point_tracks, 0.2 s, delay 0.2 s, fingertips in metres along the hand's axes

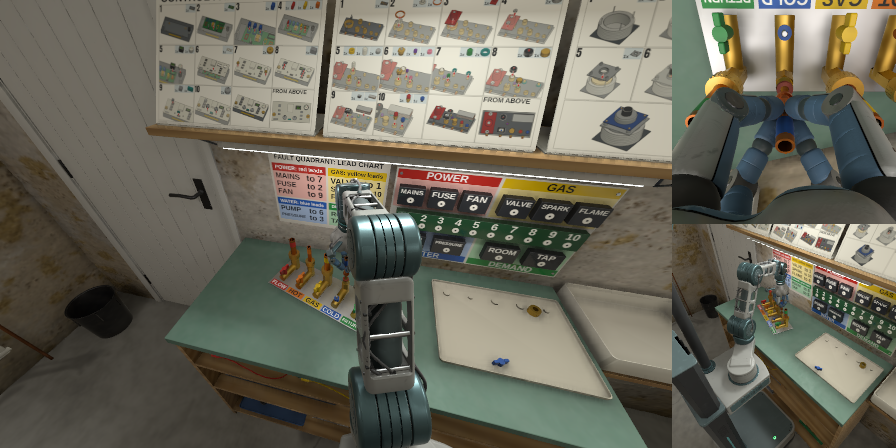R 35 135 784, 0 79 61, -24 -60 77, 9, tips 0 -13 157, 15 0 157, 0 15 157, -14 0 157. Base. Camera 735, 0 -79 -61
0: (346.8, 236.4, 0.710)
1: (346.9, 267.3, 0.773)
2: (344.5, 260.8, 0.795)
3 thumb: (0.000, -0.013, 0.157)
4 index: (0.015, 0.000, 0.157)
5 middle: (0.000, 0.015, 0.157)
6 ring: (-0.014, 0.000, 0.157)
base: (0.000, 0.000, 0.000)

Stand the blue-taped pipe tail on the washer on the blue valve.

0: (346.9, 241.0, 0.720)
1: (346.6, 270.1, 0.786)
2: (344.9, 265.6, 0.802)
3 thumb: (0.000, -0.004, 0.152)
4 index: (0.001, 0.000, 0.150)
5 middle: (0.000, 0.000, 0.149)
6 ring: (0.000, 0.000, 0.149)
